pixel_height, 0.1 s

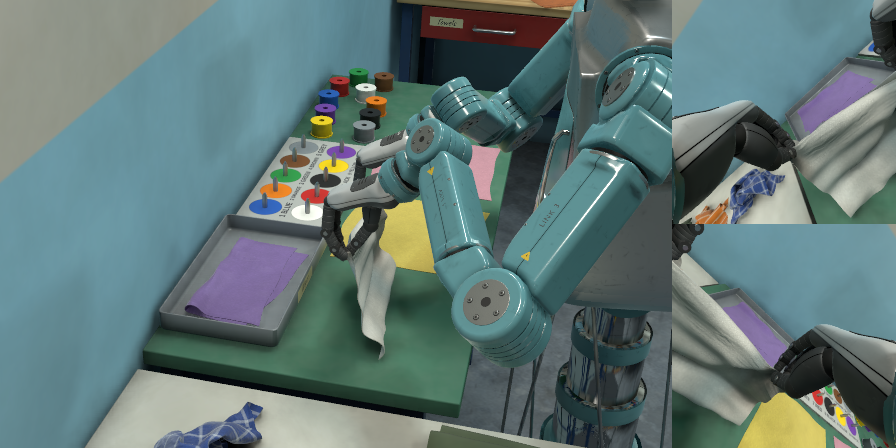R 77 768 1421, -11 99 3, -97 -11 23, 0, tips 18 40 122, 21 55 123, 4 46 125. L 30 739 1228, -11 99 2, 97 11 -23, 0, tips 17 -41 123, 21 -54 125, 5 -47 125. Base. Camera 917, 1 49 87, 100 -2 0

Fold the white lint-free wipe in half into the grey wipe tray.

R354208133500500502500t499507497i500497499m501495497 L326253164500500501500t501483493i499514494m500506496 B500500500
